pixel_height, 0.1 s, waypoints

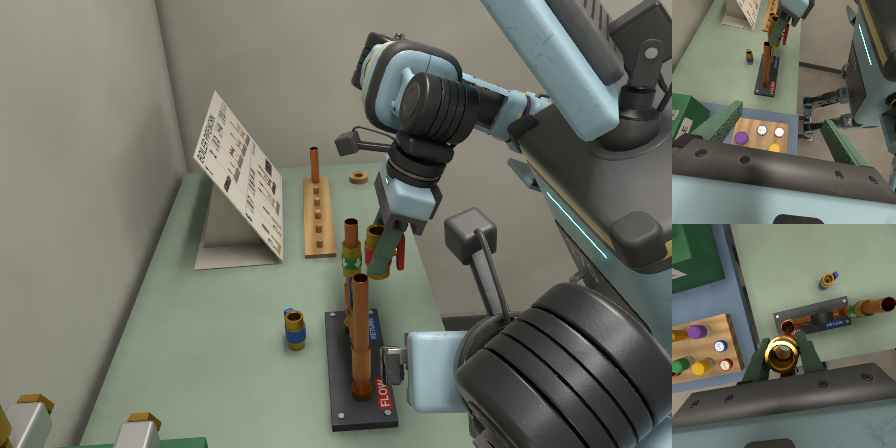R 39 413 599, -34 94 -2, -5 0 100, 35. L 94 330 327, 0 67 75, 100 0 0, 110. Base. Camera 698, -2 52 86, 100 3 0

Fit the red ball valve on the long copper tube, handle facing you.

R357257278500499501490 L463358367500500501500 B500500500
